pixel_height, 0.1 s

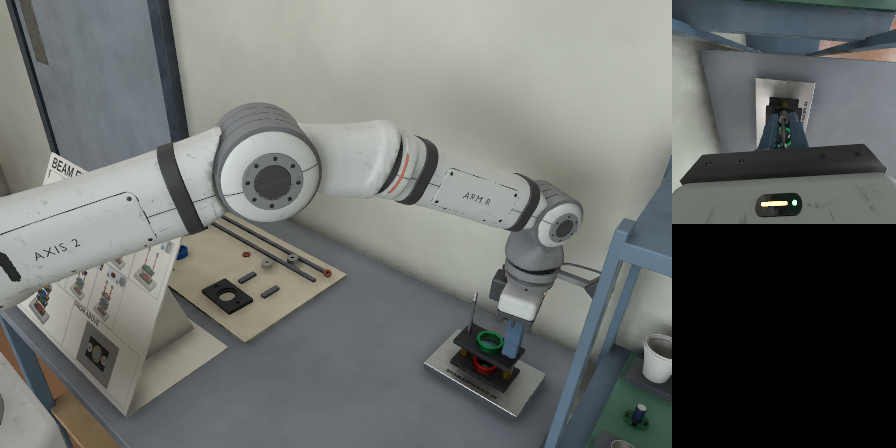R 266 538 564, 0 100 0, -53 0 -85, 14. Base. Camera 629, 0 51 86, 100 0 0

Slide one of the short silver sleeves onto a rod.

R512343092500500500511 B500500500
